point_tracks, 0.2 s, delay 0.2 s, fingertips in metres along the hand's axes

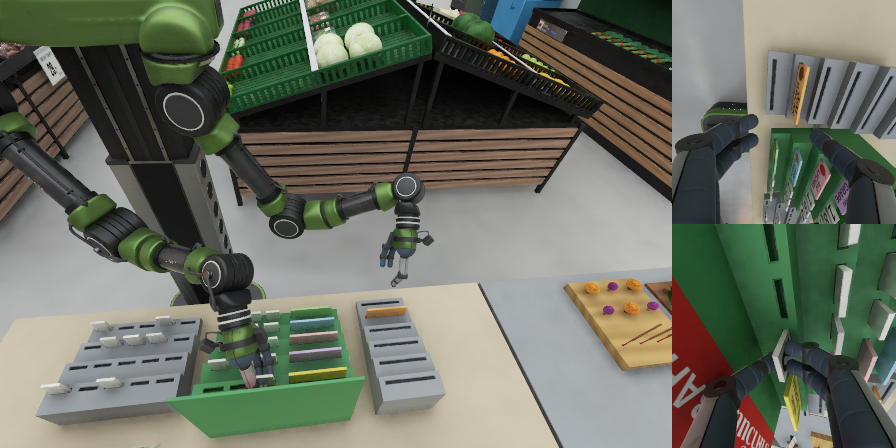R -149 314 646, 23 83 50, -6 -50 86, 2, tips 0 -11 145, 12 8 146, -12 8 146. L 152 132 871, -20 80 57, 15 60 -79, 56, tips 0 37 145, 12 -36 147, -12 -35 146. Base. Camera 1730, 5 -69 -72
0: (239.8, 337.8, 0.586)
1: (261.5, 381.1, 0.636)
2: (263.1, 371.0, 0.655)
3 thumb: (0.000, -0.011, 0.145)
4 index: (0.012, 0.008, 0.146)
5 middle: (-0.012, 0.008, 0.146)
10: (403.9, 237.3, 0.804)
11: (393.8, 280.9, 0.842)
12: (385.9, 261.4, 0.901)
13 thumb: (0.000, 0.037, 0.145)
14 index: (0.012, -0.036, 0.147)
15 middle: (-0.012, -0.035, 0.146)
base: (0.000, 0.000, 0.000)

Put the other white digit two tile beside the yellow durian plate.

0: (239.5, 337.4, 0.583)
1: (261.2, 381.3, 0.633)
2: (262.9, 370.6, 0.653)
3 thumb: (0.000, -0.013, 0.145)
4 index: (0.012, 0.010, 0.146)
5 middle: (-0.012, 0.010, 0.146)
10: (404.0, 237.3, 0.804)
11: (393.9, 280.9, 0.842)
12: (385.9, 261.3, 0.902)
15 middle: (-0.012, -0.036, 0.146)
